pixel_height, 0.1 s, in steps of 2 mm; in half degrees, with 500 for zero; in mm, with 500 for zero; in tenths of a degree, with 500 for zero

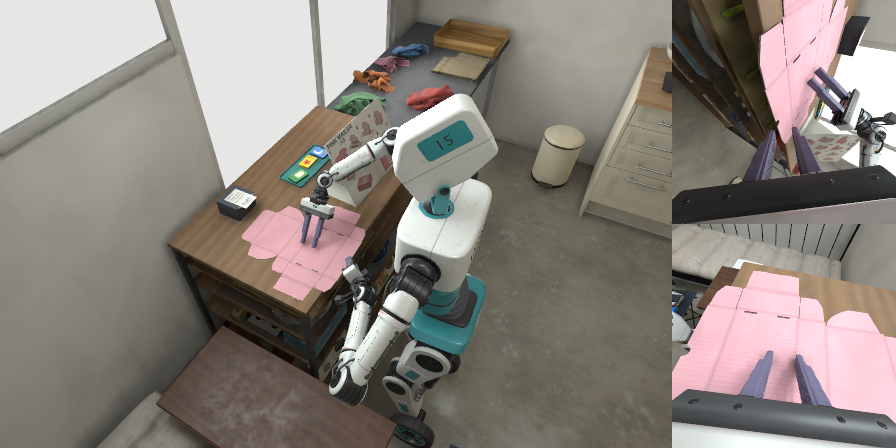R -164 1352 1177, -28 81 -51, -88 0 47, 40. L 2 1328 1046, -15 43 89, -54 -79 29, 30. Base. Camera 2232, -3 73 68, 100 4 0

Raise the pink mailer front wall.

R308243435501500499500 L351263452500500500500 B500500500
